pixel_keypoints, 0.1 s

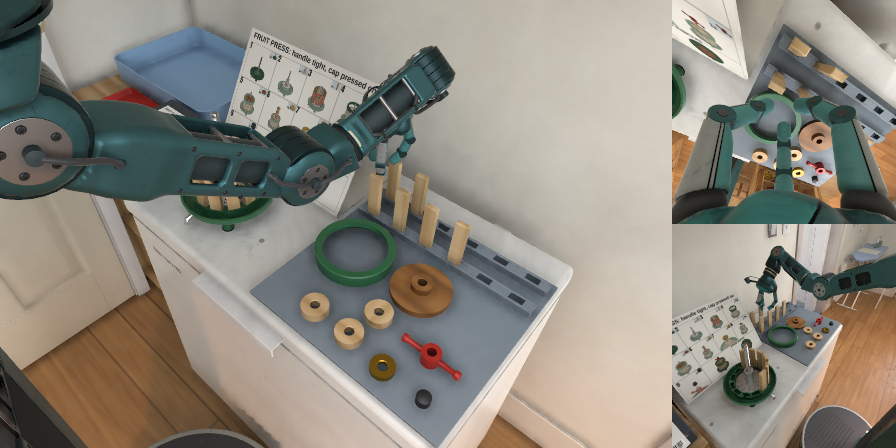R 93 -125 983, 1 62 78, 75 51 -42, 28, tips 0 -22 152, 19 11 153, -19 11 153. Base. Camera 789, 1 -71 -71

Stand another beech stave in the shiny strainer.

R564351506551416504570431501t500500500i500500500m500500500 B500500500
